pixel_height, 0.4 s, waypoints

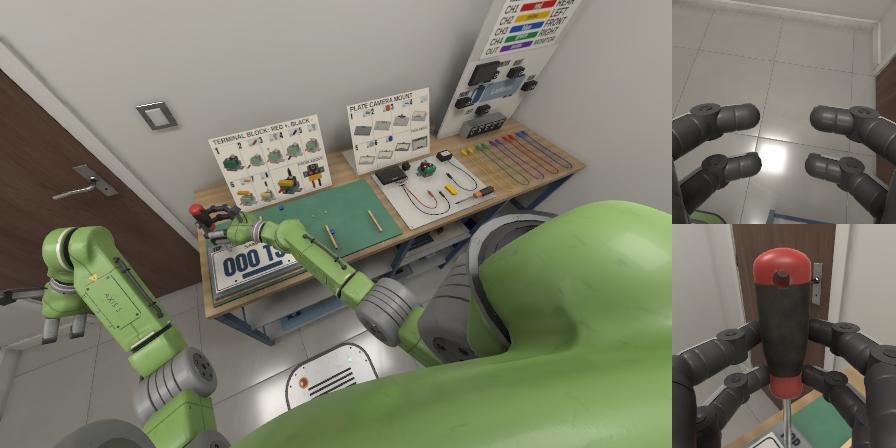R -367 526 367, -97 6 23, 23 1 97, 25, tips 18 -20 146, 18 21 147, -18 18 146, -18 -16 146. L -616 543 104, -60 71 -37, -52 0 85, 30, tips 18 23 130, 18 -23 131, -18 -23 130, -18 23 130. Base. Camera 759, 0 82 57, 100 0 0

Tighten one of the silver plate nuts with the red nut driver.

R207222231500480499485t500526488i500459477m500463478r500534482 L062322215500500500501t500500500i500500499m500500500r500500500 B500500500
